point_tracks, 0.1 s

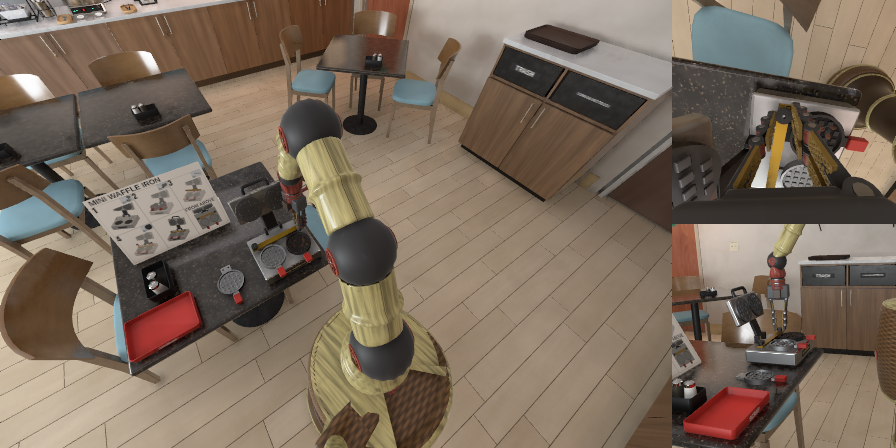R -160 -7 1074, -1 59 81, 71 58 -41, 25. Camera 1732, 0 -59 -81
0: (294.3, 203.1, 0.977)
1: (294.3, 218.5, 1.084)
2: (301.1, 224.5, 1.065)

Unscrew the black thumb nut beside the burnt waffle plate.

0: (294.7, 203.2, 0.977)
1: (294.1, 220.3, 1.077)
2: (302.0, 222.5, 1.071)
